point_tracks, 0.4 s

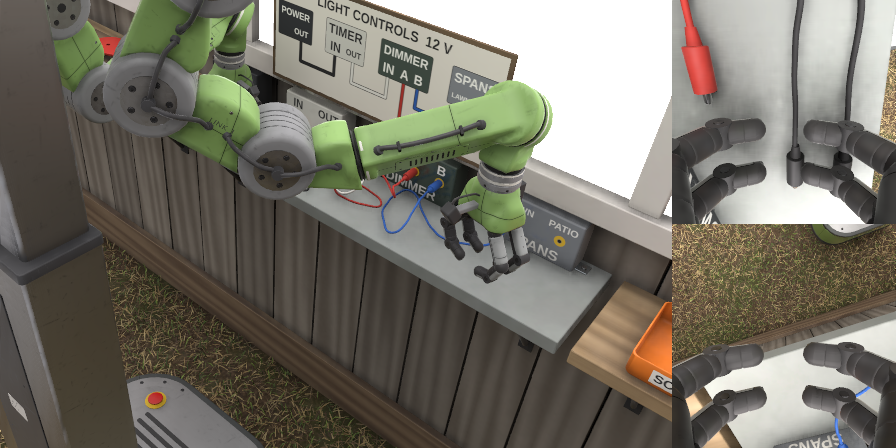R 212 60 1041, -7 79 62, -54 -55 64, 27, tips 18 -21 131, 18 22 131, -18 21 131, -18 -22 131. L -229 -208 1473, -12 74 66, -76 36 -55, 26, tips 18 21 131, 18 -21 131, -18 -21 131, -18 21 131. Base. Camera 760, 7 -79 -61
0: (493.1, 198.0, 0.968)
1: (487.2, 272.1, 1.026)
2: (466.2, 253.8, 1.056)
3: (0.018, -0.021, 0.131)
4: (0.018, 0.022, 0.131)
5: (-0.018, 0.021, 0.131)
6: (-0.018, -0.022, 0.131)
10: (228.2, 74.5, 1.394)
11: (217.8, 127.6, 1.461)
12: (235.9, 121.5, 1.486)
13: (0.018, 0.021, 0.131)
14: (0.018, -0.021, 0.131)
15: (-0.018, -0.021, 0.131)
16: (-0.018, 0.021, 0.131)
base: (0.000, 0.000, 0.000)

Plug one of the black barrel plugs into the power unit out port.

0: (493.1, 198.0, 0.968)
1: (487.1, 272.0, 1.027)
2: (466.3, 253.9, 1.056)
10: (231.3, 77.5, 1.405)
11: (220.9, 129.8, 1.473)
12: (239.6, 124.3, 1.496)
